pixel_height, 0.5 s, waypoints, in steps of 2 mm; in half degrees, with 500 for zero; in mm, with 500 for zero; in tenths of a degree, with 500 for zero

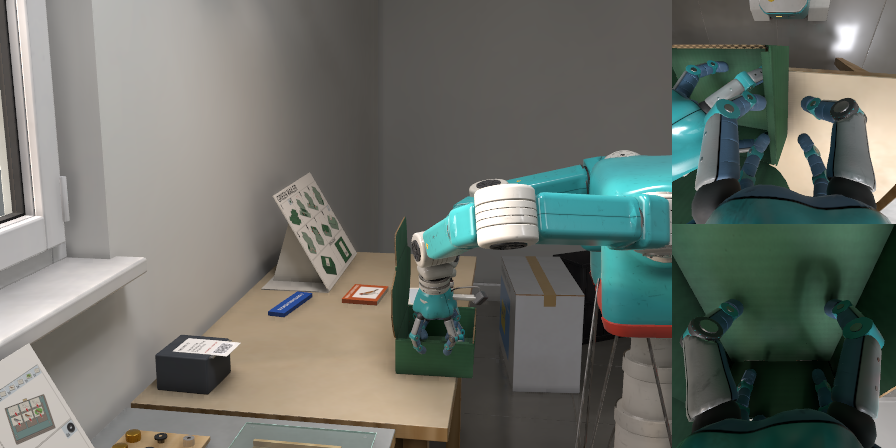R 205 635 1641, -3 98 -20, 56 -15 -81, 109, tips 0 -62 123, 61 0 123, 0 61 123, -61 0 123. L 191 582 1569, 6 97 25, 57 17 -81, 54, tips 0 33 123, 34 0 123, 0 -34 123, -33 0 123. Base. Camera 1410, 0 21 98, 100 1 0

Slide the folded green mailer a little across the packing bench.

R437353388500500500501t500500500i500500500m500500500r500500500 L435341415500499500500t500501500m500500501r500500500 B500500500
